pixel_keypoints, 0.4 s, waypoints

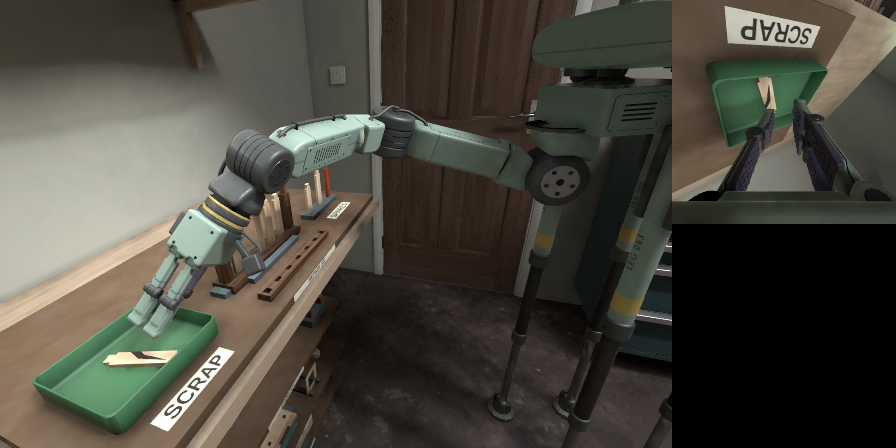R -237 121 424, -55 84 -3, -9 -9 -99, 24. Camera 370, -7 -90 -43

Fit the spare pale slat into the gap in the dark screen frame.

R381436481355556494326552506
